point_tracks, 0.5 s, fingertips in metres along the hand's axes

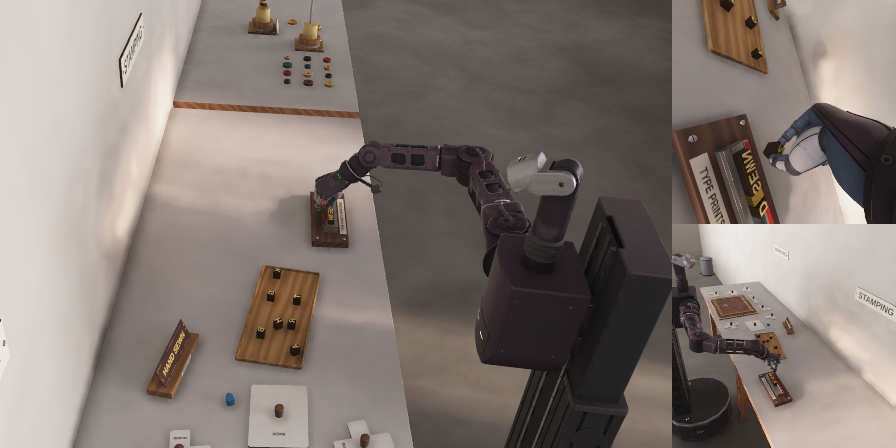R -35 -47 1966, -27 57 77, -87 21 -46, 6, tips 13 25 104, 13 51 106, 5 37 55, -8 35 49, -18 34 44. Base. Camera 1983, 9 -81 -58
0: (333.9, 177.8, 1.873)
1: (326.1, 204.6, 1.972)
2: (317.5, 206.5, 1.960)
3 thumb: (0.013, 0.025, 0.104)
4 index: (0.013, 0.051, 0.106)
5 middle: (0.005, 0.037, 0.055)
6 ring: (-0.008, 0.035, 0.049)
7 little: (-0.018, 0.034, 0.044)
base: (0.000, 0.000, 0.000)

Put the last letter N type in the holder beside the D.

0: (334.5, 164.9, 1.937)
1: (332.0, 191.6, 2.038)
2: (324.8, 191.3, 2.034)
3 thumb: (0.014, 0.034, 0.102)
4 index: (0.015, 0.042, 0.103)
6 ring: (-0.009, 0.034, 0.049)
